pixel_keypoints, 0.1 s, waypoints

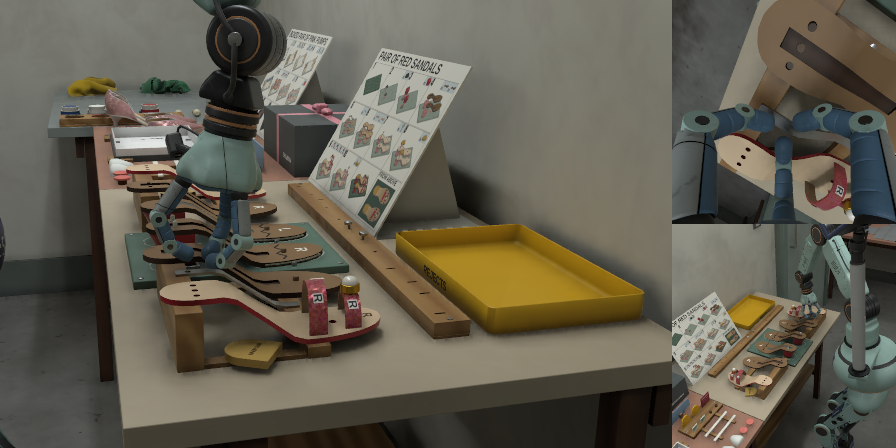R -152 43 968, -23 95 20, 93 15 33, 20, tips 0 -19 133, 16 9 133, -16 9 133. Base. Camera 377, 1 -96 -27

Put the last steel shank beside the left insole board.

R381382528346527528376534526t500500500i500500500m500500500 B499500500
